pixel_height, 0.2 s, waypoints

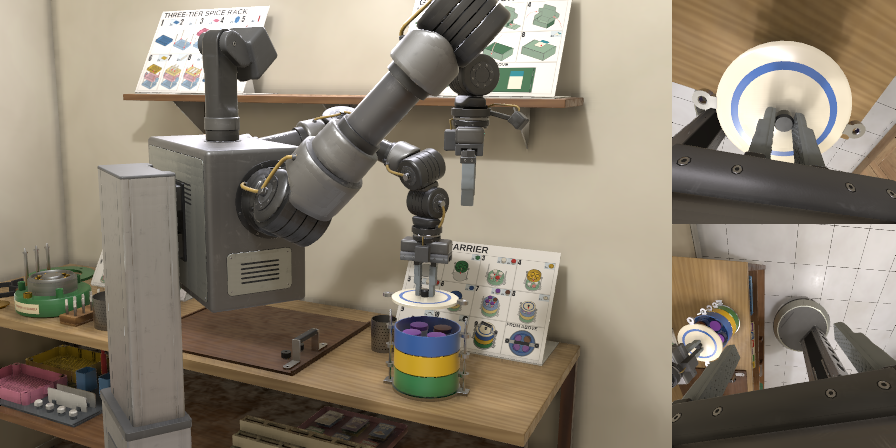R 237 200 1326, 0 100 0, -20 0 -98, 110. L 206 478 1669, 0 100 0, 93 0 -35, 20. Camera 715, 0 19 98, 100 0 0

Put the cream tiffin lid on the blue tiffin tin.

R467192515 L427299215500503499480
